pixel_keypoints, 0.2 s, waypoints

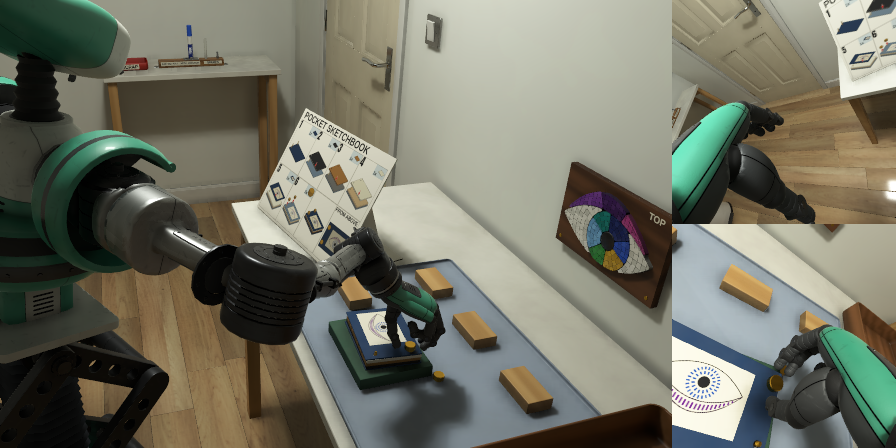R 132 207 1141, -3 89 45, 99 -2 11, 32, tips 15 23 125, 24 70 125, 6 70 126, -10 40 66, -21 40 59. L -563 -355 1508, -3 89 45, -69 31 -66, 96, tips 15 12 123, 21 -106 124, 4 -106 125, -13 -107 122, -28 -104 102. Base. Camera 771, 3 -89 -45

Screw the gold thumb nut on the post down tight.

R580588499560680491586666509t500500500i500500500m500500500r500500499l500500500 L254195500237279500283268500 B500500500
